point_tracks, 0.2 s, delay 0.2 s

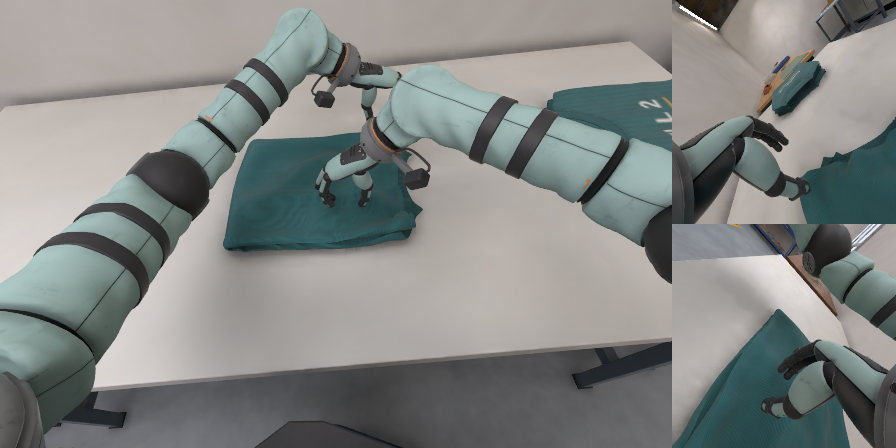R 17 -39 532, 7 58 81, -99 -6 12, 38, tips 13 14 105, 17 65 105, 4 65 105. L 100 -202 596, 32 51 80, -93 32 16, 52, tips 13 -8 105, 18 -72 106, 3 -72 105. Base. Head 18 42. Camera 1268, -7 -58 -81
0: (341.7, 143.3, 0.434)
1: (363.0, 200.5, 0.528)
2: (328.1, 198.9, 0.535)
3: (0.013, 0.014, 0.105)
4: (0.017, 0.065, 0.105)
5: (0.004, 0.065, 0.105)
10: (375.0, 53.7, 0.500)
11: (370.7, 121.4, 0.601)
12: (407.7, 106.7, 0.590)
13: (0.013, -0.008, 0.105)
14: (0.018, -0.072, 0.106)
15: (0.003, -0.072, 0.105)
base: (0.000, 0.000, 0.000)
head: (0.315, 0.733)

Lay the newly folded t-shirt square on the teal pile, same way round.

0: (326.8, 134.4, 0.421)
1: (353.8, 194.4, 0.514)
2: (317.1, 193.3, 0.523)
3: (0.013, 0.014, 0.104)
4: (0.017, 0.066, 0.105)
10: (341.2, 54.3, 0.504)
11: (341.2, 121.5, 0.604)
12: (374.0, 109.2, 0.597)
13: (0.013, -0.010, 0.104)
14: (0.018, -0.068, 0.106)
15: (0.003, -0.067, 0.105)
